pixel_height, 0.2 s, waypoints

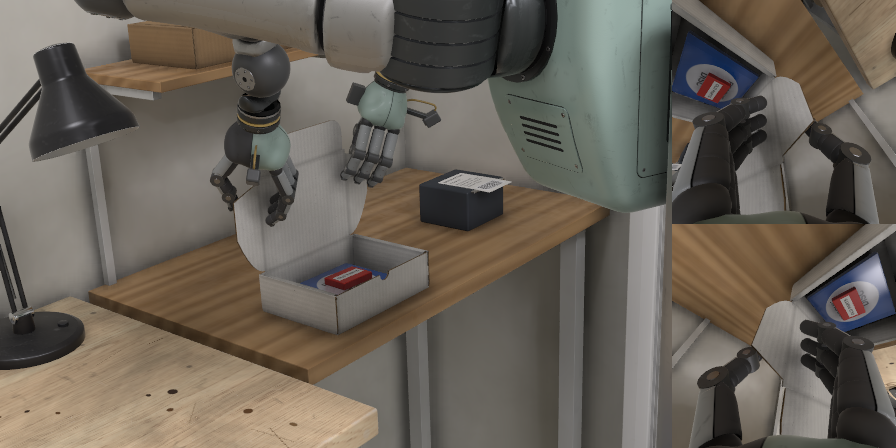R 9 440 1594, -40 91 10, 14 17 -97, 38, tips 0 -28 144, 23 27 146, 0 27 147, -23 27 147. L -146 440 1425, -15 91 38, -98 -17 4, 40, tips 0 29 145, 23 -28 147, 0 -28 147, -23 -28 147. Base. Camera 616, -2 32 95, 100 6 0

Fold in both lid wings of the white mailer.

R358167174500501500502t500499500i500501500m500501500r500500500 L255203176500500500499t500500500i500500500m500500500r500500500 B500500500
